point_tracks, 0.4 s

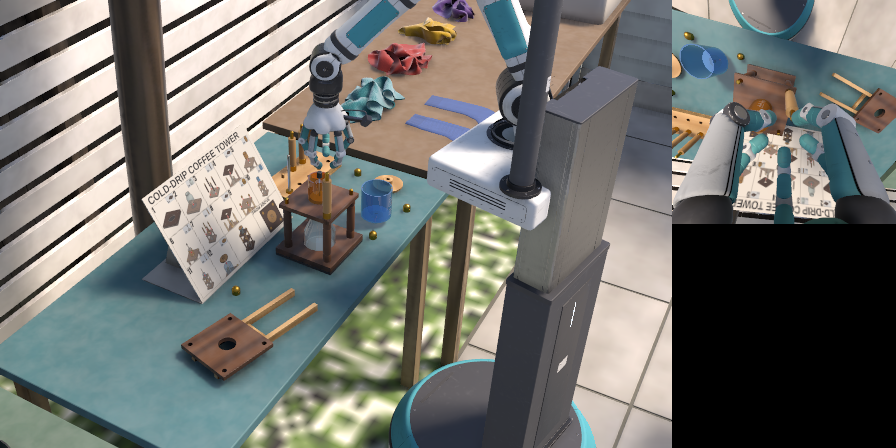R -24 -160 2102, -1 81 59, -95 19 -27, 41, tips 0 -28 146, 27 -9 146, 17 23 146, -17 23 146, -27 -9 146. Base. Camera 1438, 0 -81 -59
0: (325.0, 112.7, 2.032)
1: (337.0, 154.6, 2.111)
2: (312.9, 158.8, 2.094)
3: (0.000, -0.028, 0.146)
4: (0.027, -0.009, 0.146)
5: (0.017, 0.023, 0.146)
6: (-0.017, 0.023, 0.146)
7: (-0.027, -0.009, 0.146)
base: (0.000, 0.000, 0.000)

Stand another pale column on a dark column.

0: (315.2, 95.6, 2.105)
1: (327.4, 136.6, 2.184)
2: (303.9, 140.7, 2.168)
3: (0.000, -0.029, 0.146)
4: (0.028, -0.009, 0.146)
6: (-0.017, 0.024, 0.146)
7: (-0.027, -0.009, 0.147)
